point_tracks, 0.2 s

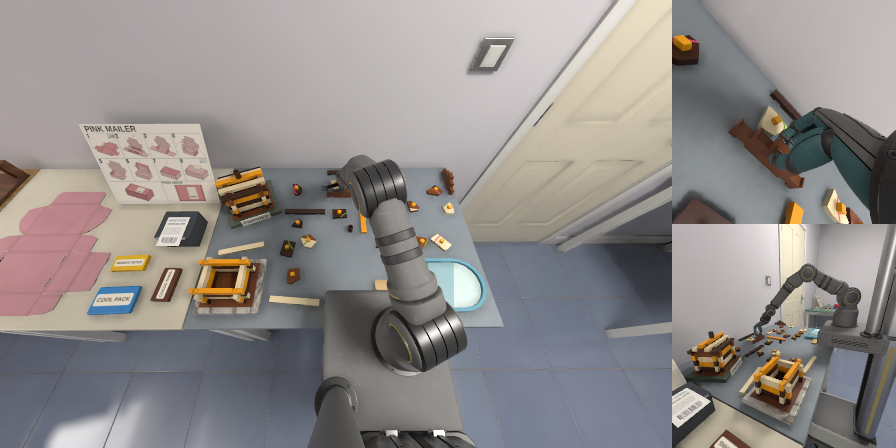R 24 -139 913, 0 53 85, -1 -85 53, 10, tips 13 29 104, 18 52 105, 3 52 105. Base. Head 0 58. Camera 745, 0 -53 -85
0: (341.6, 167.2, 0.811)
1: (340.9, 191.8, 0.906)
2: (340.8, 186.1, 0.921)
3: (0.013, 0.029, 0.104)
4: (0.018, 0.052, 0.105)
5: (0.003, 0.052, 0.105)
base: (0.000, 0.000, 0.000)
head: (0.000, 1.014)

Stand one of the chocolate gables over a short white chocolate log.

0: (341.5, 165.1, 0.803)
1: (340.8, 189.1, 0.899)
2: (340.7, 185.3, 0.910)
3: (0.013, 0.037, 0.102)
4: (0.018, 0.047, 0.104)
5: (0.004, 0.049, 0.104)
